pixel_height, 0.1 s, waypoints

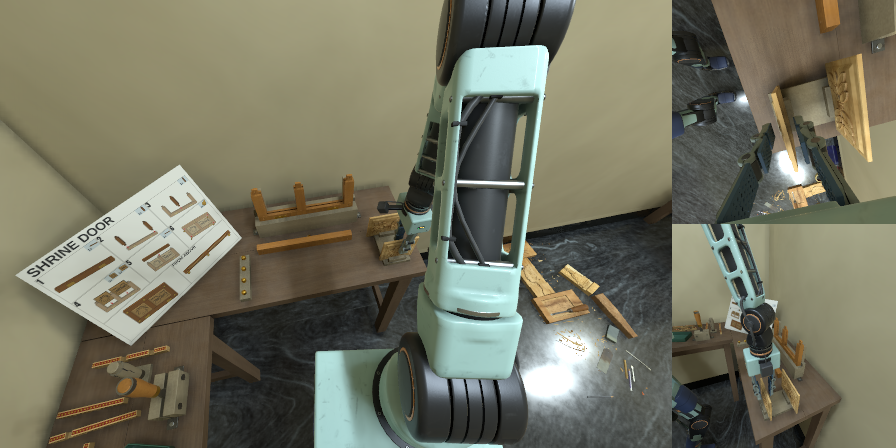R 197 686 446, -1 100 5, -20 -5 98, 32. Base. Camera 793, 0 80 60, 100 0 0

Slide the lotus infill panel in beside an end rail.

R401241107501500500468 B501500500
